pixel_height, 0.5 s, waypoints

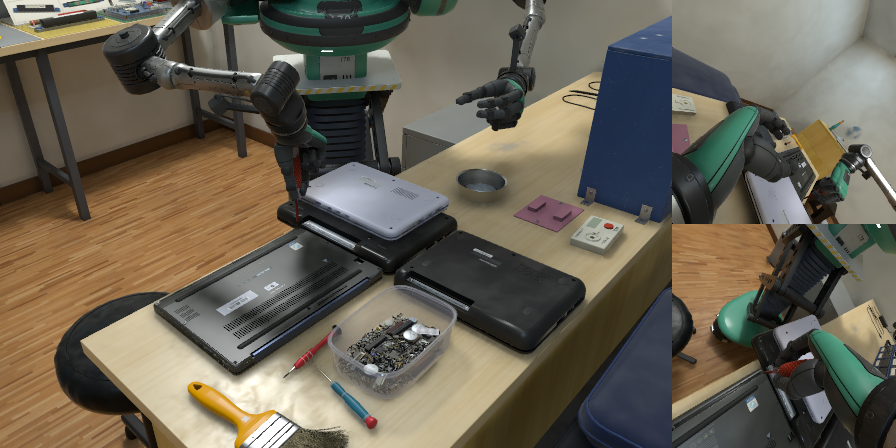R -80 488 936, 4 99 -15, 21 14 97, 10, tips 15 33 124, 23 58 125, 6 57 125, -10 43 56, -22 42 51. L 239 377 1041, -89 2 -46, -46 3 89, 42, tips 15 -18 124, 23 -75 126, 6 -75 125, -10 -40 66, -21 -39 60. Base. Camera 584, -1 51 86, 100 2 0

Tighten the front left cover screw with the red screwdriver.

R295189095500457501491t501516495i498491497m500495498r500500500l500500500 L473103207500500500501t500500500i500500500m500500500r500500500l500500500
